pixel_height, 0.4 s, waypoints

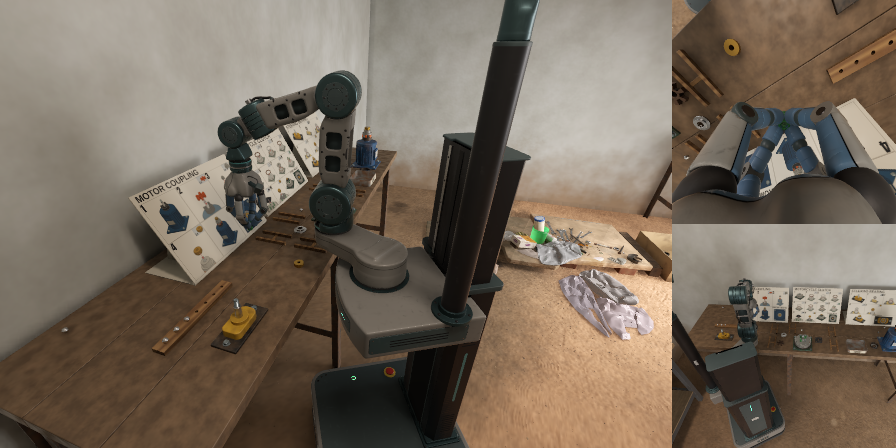R -262 452 835, 0 100 -1, -99 0 11, 10, tips 0 -14 157, 14 0 157, 0 15 157, -15 0 157. Base. Camera 617, 0 49 87, 100 1 0

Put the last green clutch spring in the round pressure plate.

R281204158500509499490t500507497i488500494m500488494r511500494 B500500500
